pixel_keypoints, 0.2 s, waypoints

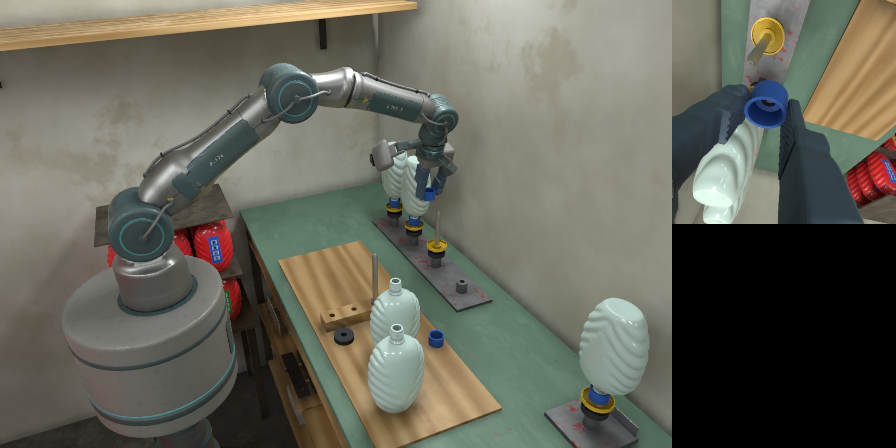R 234 -84 1380, -4 71 71, -93 23 -28, 34. Base. Camera 867, -5 -87 -49

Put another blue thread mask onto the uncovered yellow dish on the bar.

R601401510597452506590453513 B500500500
